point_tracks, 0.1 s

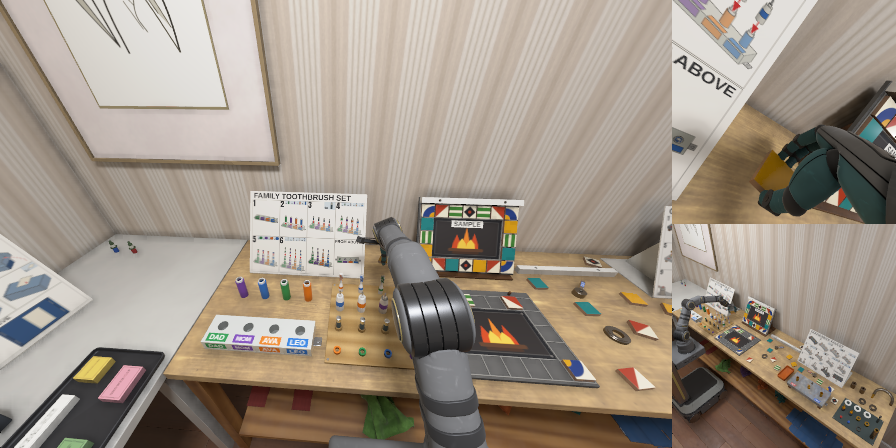R 174 118 780, 1 82 57, 46 -50 73, 39, tips 13 14 104, 18 65 105, 3 66 105. Base. Camera 615, 0 -83 -55
0: (389.6, 228.8, 0.712)
1: (382.4, 262.1, 0.759)
2: (387.5, 251.7, 0.802)
3: (0.013, 0.014, 0.104)
4: (0.018, 0.065, 0.105)
5: (0.003, 0.066, 0.105)
base: (0.000, 0.000, 0.000)

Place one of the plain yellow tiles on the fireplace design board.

0: (399.3, 222.0, 0.661)
1: (390.2, 256.1, 0.714)
2: (396.3, 248.9, 0.743)
3: (0.014, 0.032, 0.101)
4: (0.017, 0.051, 0.102)
5: (0.003, 0.060, 0.104)
